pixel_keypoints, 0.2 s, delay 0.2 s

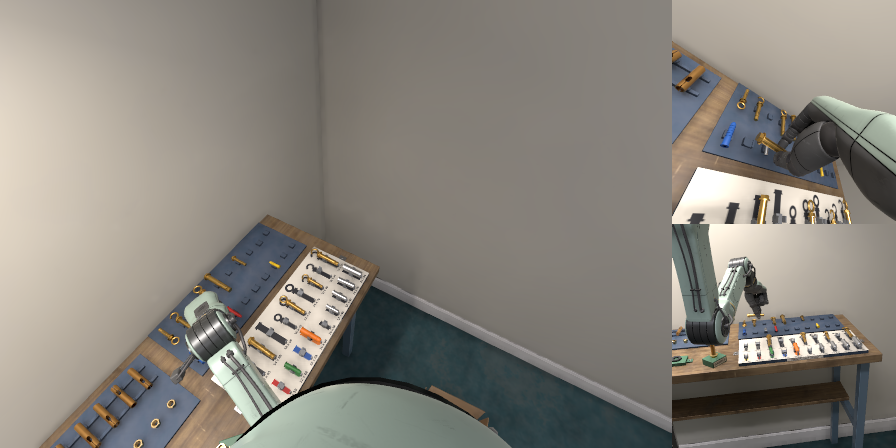R -305 265 820, 8 53 84, -69 -58 43, 0, tips 20 45 148, 22 70 150, 8 54 76, -13 51 68. Base. Camera 910, 0 -65 -76

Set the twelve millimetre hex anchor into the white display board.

R373648495394678488394666492t503517494i502485494m500500500r500499500
